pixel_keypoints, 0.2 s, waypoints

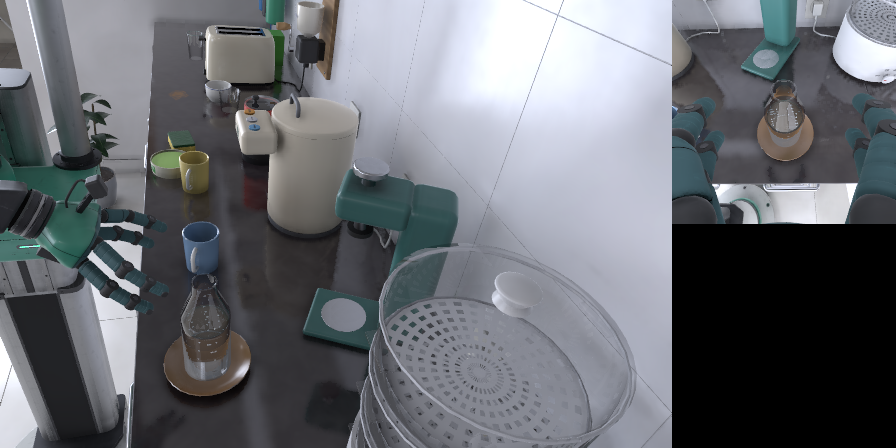R -267 57 707, 70 42 58, 28 59 -76, 125, tips 18 -70 147, 18 70 147, -18 70 147, -18 -70 147. Camera 1622, 12 -80 -58

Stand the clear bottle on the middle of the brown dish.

R233504495317511494316606498t500500499i500500500m500499501r500500500
